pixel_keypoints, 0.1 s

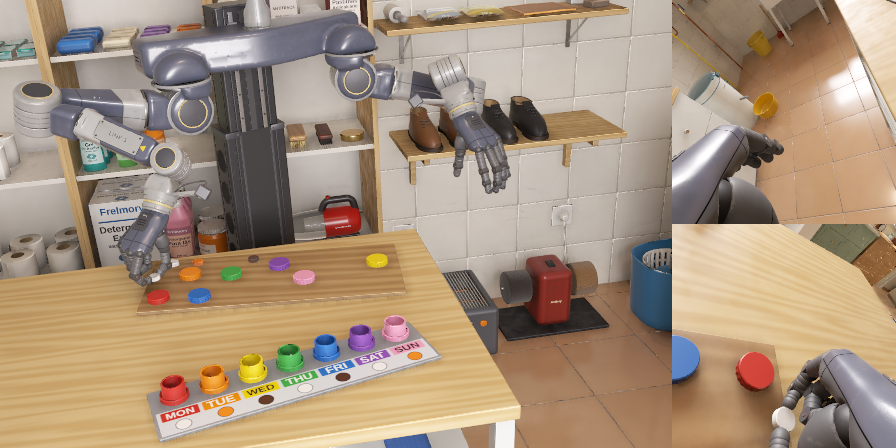R -356 113 1468, 7 91 41, -52 38 -76, 9, tips 17 28 106, 18 61 108, 7 43 68, -10 40 61, -21 40 55. L 292 -94 1596, 7 91 41, -46 -33 82, 96, tips 15 12 123, 21 -106 124, 4 -106 125, -13 -107 122, -28 -104 102. Base. Camera 691, -7 -91 -40

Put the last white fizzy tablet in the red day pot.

R306494480320576478314582482t499502498i501492497m500500497r500500498l501500499 L636351500
